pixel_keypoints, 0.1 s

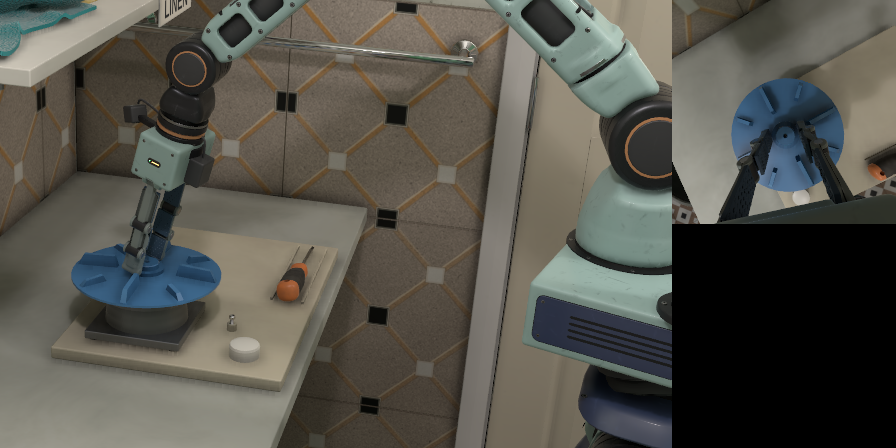R -254 36 1499, -31 84 45, 39 -32 86, 45. Base. Camera 752, 7 -92 -38

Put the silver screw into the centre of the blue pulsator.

R332424500 B500500500
